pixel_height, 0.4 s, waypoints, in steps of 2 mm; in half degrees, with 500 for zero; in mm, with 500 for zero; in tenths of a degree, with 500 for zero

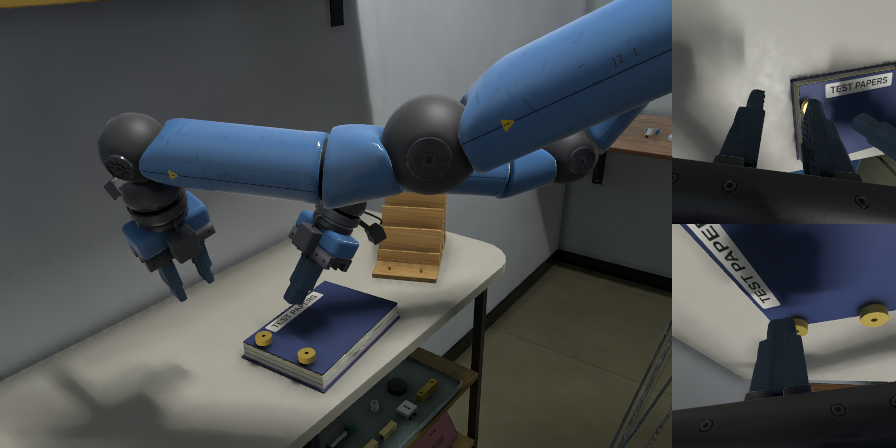R -86 444 739, -49 86 -14, 60 21 -77, 0. L -218 372 670, 5 94 33, 76 -25 60, 33. Base. Camera 1336, -2 41 91, 100 5 0

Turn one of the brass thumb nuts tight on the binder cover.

R310290445441568475501 L211293468488491499500
